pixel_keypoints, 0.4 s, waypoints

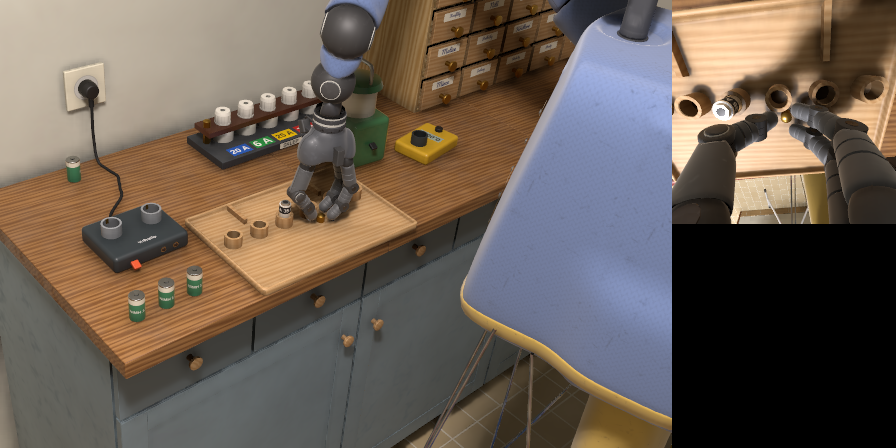R -30 -30 1651, -9 82 57, 85 -23 47, 15, tips 0 -20 176, 15 18 178, -15 18 178. Camera 1817, 9 -82 -57

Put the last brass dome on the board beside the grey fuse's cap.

R489400503476483504490478502t500500500i500499500m500499500
